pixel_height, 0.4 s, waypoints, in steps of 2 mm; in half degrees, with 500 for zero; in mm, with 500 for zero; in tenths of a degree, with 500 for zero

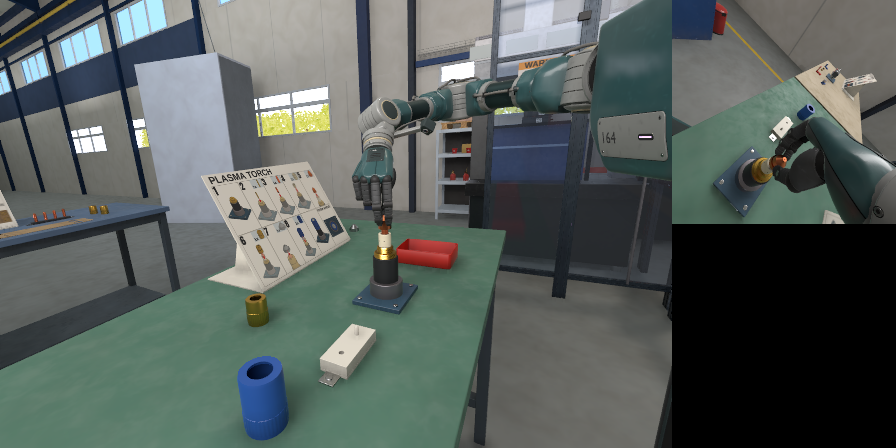R 87 145 611, 2 100 -3, -26 -2 -97, 13, tips 15 33 124, 23 61 125, 6 61 126, -10 43 56, -22 42 51. Base. Camera 1176, -2 24 97, 100 6 0

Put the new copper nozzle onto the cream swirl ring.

R384222510500500500487t501511497i499495499m500494498r500499500l501498501 B500500500
